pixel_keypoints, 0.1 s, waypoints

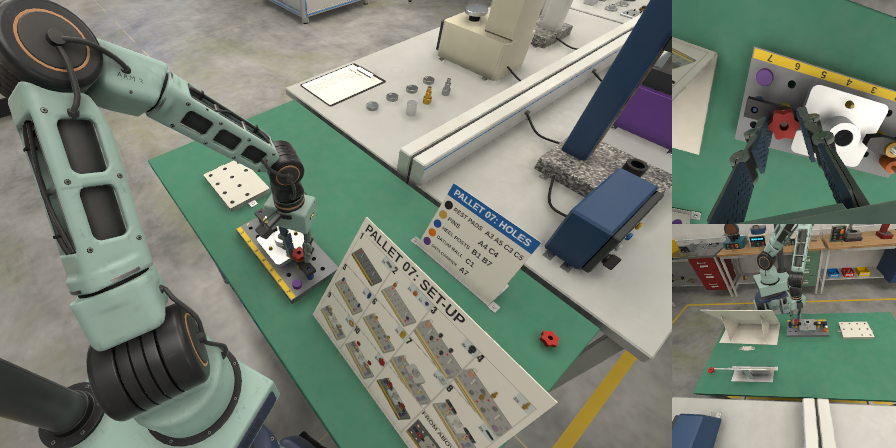R -92 68 858, 2 64 77, -94 -25 24, 35. Base. Camera 1655, -2 -64 -77

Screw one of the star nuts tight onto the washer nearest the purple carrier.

R457494502475546500449534504 B500500500
